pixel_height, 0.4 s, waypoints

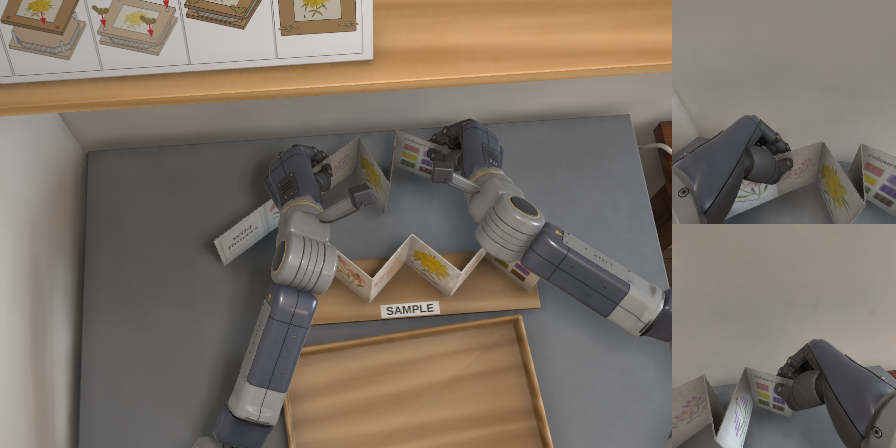R 150 1111 536, -49 80 34, 38 -16 91, 0, tips 15 39 123, 21 50 125, 2 49 124, -13 49 122, -28 49 109. L -19 1107 506, 36 80 48, 58 21 -79, 0, tips 15 -41 123, 21 -52 126, 4 -52 125, -12 -50 121, -28 -50 110. Base. Camera 1229, 0 94 35, 100 0 0

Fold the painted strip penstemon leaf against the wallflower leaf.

R419142118492527505500t502533482i497478487m503491495r501495498l500500500 L322166120500498500501t503467482i497528484m500502499r500503498l500500500 B500500500
